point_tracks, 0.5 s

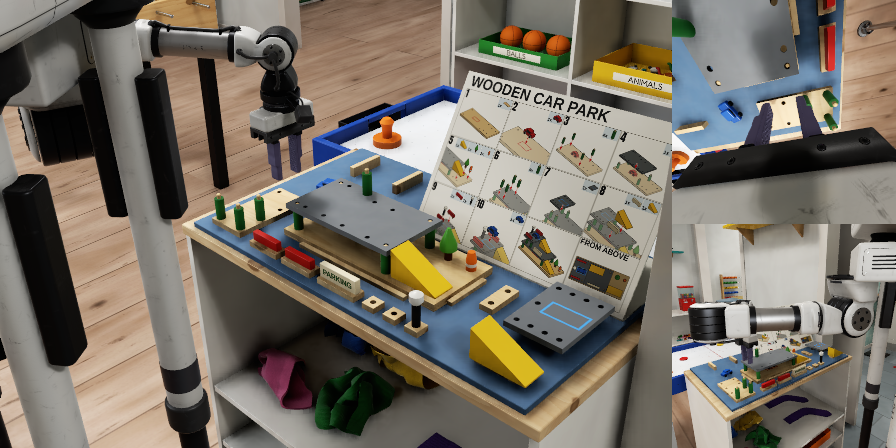R -90 -100 1477, 4 87 49, -72 36 -59, 34. Base. Camera 757, -4 -87 -49
0: (280.3, 105.7, 1.419)
1: (296.4, 163.1, 1.493)
2: (274.0, 172.6, 1.461)
base: (0.000, 0.000, 0.000)

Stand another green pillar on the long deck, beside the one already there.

0: (250.3, 123.7, 1.441)
1: (267.6, 179.4, 1.515)
2: (244.9, 189.1, 1.484)
